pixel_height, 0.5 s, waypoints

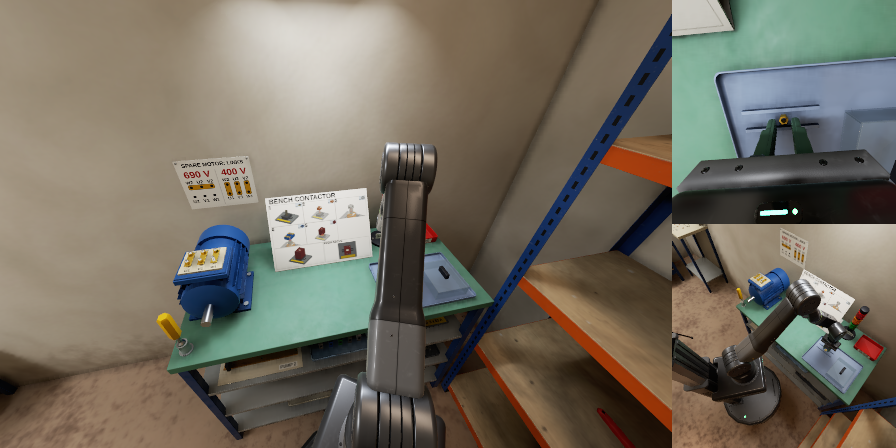R 238 701 656, 0 100 0, 98 0 22, 21. Base. Camera 739, 0 59 81, 100 0 0

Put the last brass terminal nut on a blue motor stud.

R395272019500499500500 B500500500
